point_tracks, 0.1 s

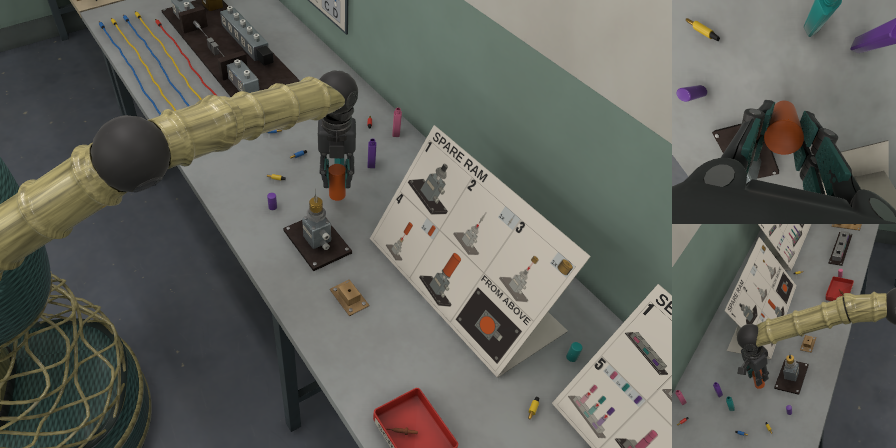R 3 -112 1510, 1 67 74, 100 1 -1, 36. Base. Camera 1130, 0 -68 -74
0: (335.9, 133.5, 1.421)
1: (324.0, 174.1, 1.510)
2: (348.3, 174.2, 1.509)
base: (0.000, 0.000, 0.000)

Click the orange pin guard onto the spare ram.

0: (335.1, 115.3, 1.380)
1: (330.8, 158.3, 1.468)
2: (339.8, 158.3, 1.468)
